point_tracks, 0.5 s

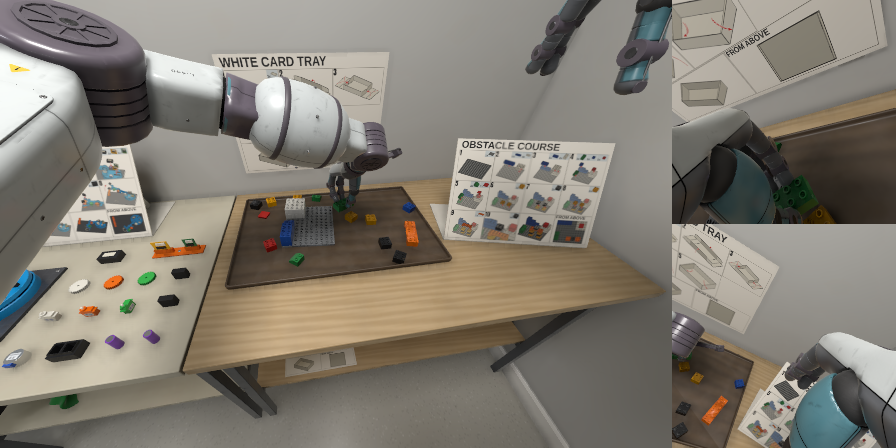R 310 -200 285, 0 75 66, 3 -66 75, 119, tips 21 -14 152, 30 130 154, 6 130 155. L 27 -81 737, -1 74 67, 56 55 -61, 25, tips 22 -34 153, 30 -80 154, 5 -79 155. Base. Head 2 41. Camera 505, 0 -75 -66
0: (672.8, -93.0, 0.206)
1: (631.4, 74.7, 0.233)
2: (542.4, 59.7, 0.337)
3: (0.021, -0.014, 0.152)
4: (0.030, 0.130, 0.154)
5: (0.006, 0.130, 0.155)
10: (344.3, 165.1, 0.657)
11: (347.2, 202.0, 0.724)
12: (339.1, 195.2, 0.751)
13: (0.022, -0.034, 0.153)
14: (0.030, -0.080, 0.154)
15: (0.005, -0.079, 0.155)
base: (0.000, 0.000, 0.000)
head: (0.032, 0.720)

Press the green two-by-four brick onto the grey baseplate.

0: (673.2, -92.9, 0.206)
1: (632.0, 74.7, 0.233)
2: (542.8, 59.8, 0.337)
10: (325.2, 180.5, 0.596)
11: (327.3, 218.6, 0.664)
12: (325.3, 212.3, 0.687)
13: (0.024, -0.060, 0.145)
14: (0.029, -0.064, 0.149)
15: (0.006, -0.069, 0.151)
